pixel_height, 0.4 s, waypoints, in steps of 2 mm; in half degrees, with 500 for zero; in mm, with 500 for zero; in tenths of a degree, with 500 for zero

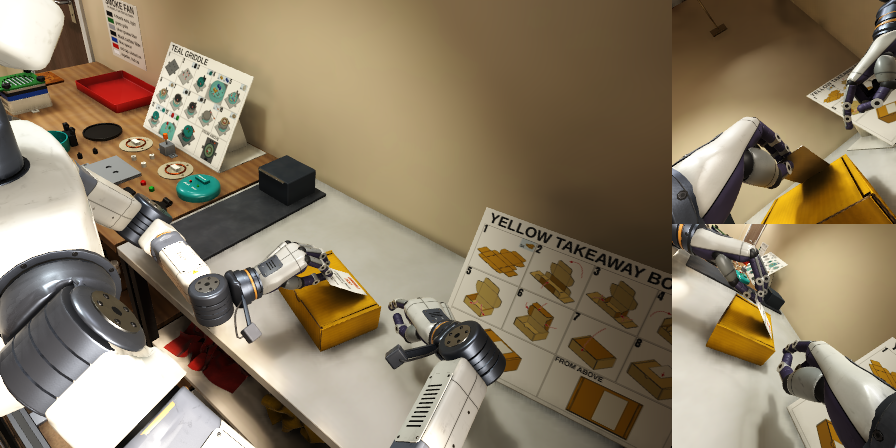R 175 690 608, -7 94 33, -20 -34 92, 0, tips 33 78 94, 29 110 121, 5 40 64, -10 38 59, -22 38 55. L 17 645 723, 72 53 46, -48 85 -24, 0, tips 15 -40 123, 21 -52 125, 4 -52 125, -13 -49 121, -28 -49 110. Base. Camera 1575, 4 59 81, 100 -6 0

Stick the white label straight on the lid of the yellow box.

R382317442493503499501t500500500i500500500m500500500r500500500l500500500 L317282454500500500501t500494498i500505498m500503499r500501500l500500500 B500500500
